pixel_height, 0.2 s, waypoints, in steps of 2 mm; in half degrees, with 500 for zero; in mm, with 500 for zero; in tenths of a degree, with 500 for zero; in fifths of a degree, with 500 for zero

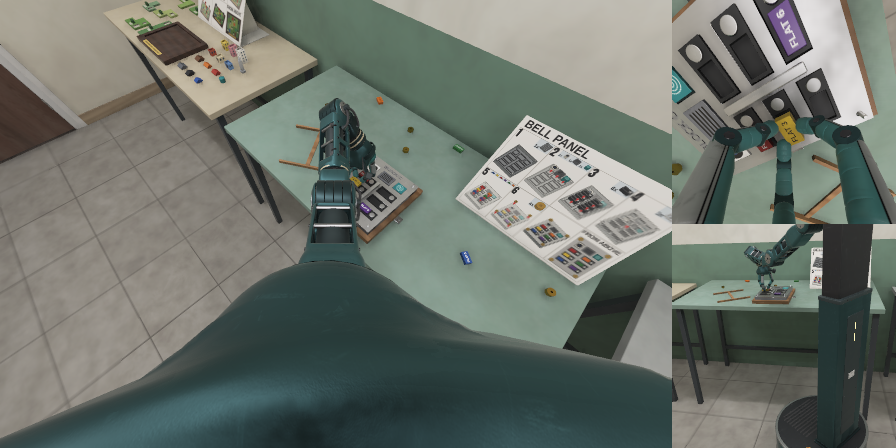R 71 652 521, 3 100 1, -96 3 29, 22, tips 0 -17 153, 21 12 152, -14 8 153. Base. Head -7 62. Camera 1571, 0 88 47, 100 0 0

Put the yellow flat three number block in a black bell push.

R356179456500500500485t500500500i486492494m504498498 B500500500
